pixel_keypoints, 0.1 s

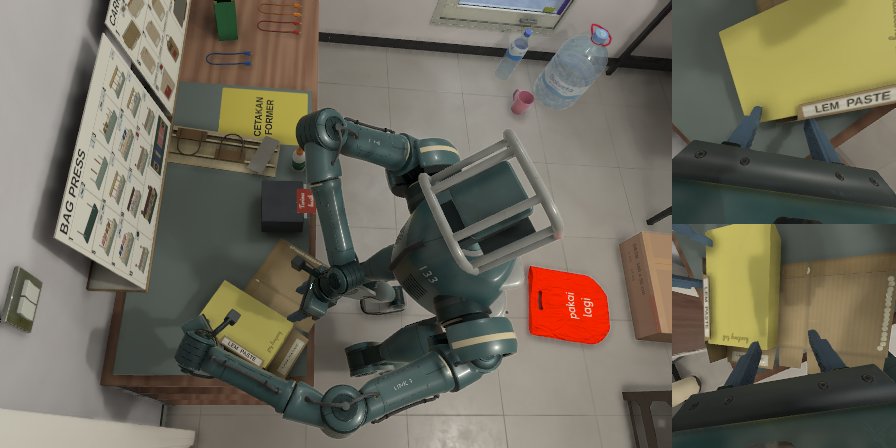R -92 191 1188, -54 39 74, 23 -78 58, 66. L -289 262 1157, -9 9 99, 48 87 -4, 60. Base. Camera 1259, 12 -39 -91

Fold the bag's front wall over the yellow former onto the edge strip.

R498579517469627518482582521 L367677502383687502369646502
